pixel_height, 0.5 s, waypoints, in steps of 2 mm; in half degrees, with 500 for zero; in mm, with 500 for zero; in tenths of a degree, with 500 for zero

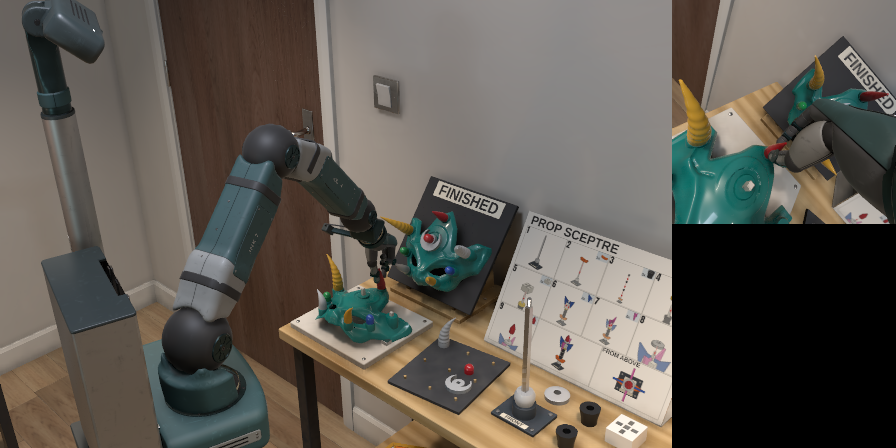R 42 1018 1718, -4 100 0, 58 3 81, 3, tips 17 33 124, 16 59 125, 7 44 66. Base. Camera 1906, -3 46 89, 100 6 0

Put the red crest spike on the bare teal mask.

R380274444500500500508t500494500i500506500m500500499 B500500500
